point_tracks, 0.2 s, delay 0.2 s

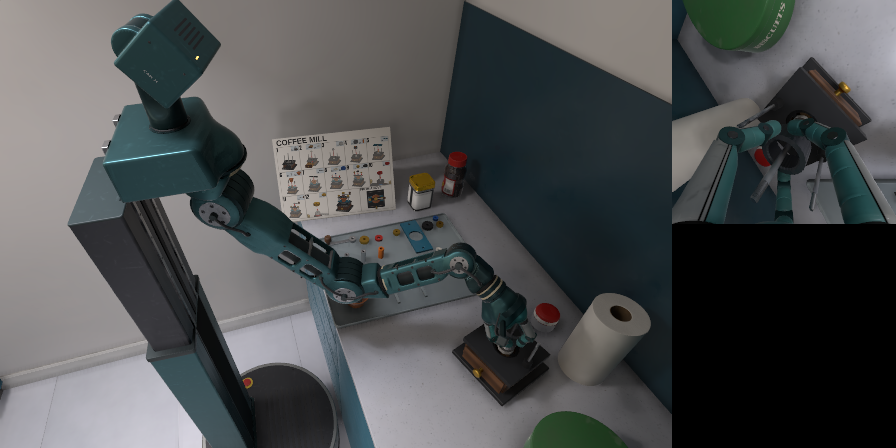R 409 263 917, 43 75 50, -59 -18 78, 44, tips 0 -13 152, 12 7 153, -56 32 154. Base. Camera 991, -4 -73 -68
0: (501.4, 304.0, 0.856)
1: (526.8, 343.6, 0.892)
2: (500.3, 332.2, 0.942)
3: (0.000, -0.013, 0.152)
4: (0.012, 0.007, 0.153)
5: (-0.056, 0.032, 0.154)
base: (0.000, 0.000, 0.000)

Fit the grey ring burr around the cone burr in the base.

0: (495.7, 316.5, 0.889)
1: (517.4, 352.7, 0.930)
2: (498.1, 343.9, 0.969)
3: (0.000, -0.012, 0.152)
4: (0.007, 0.005, 0.151)
5: (-0.042, 0.024, 0.154)
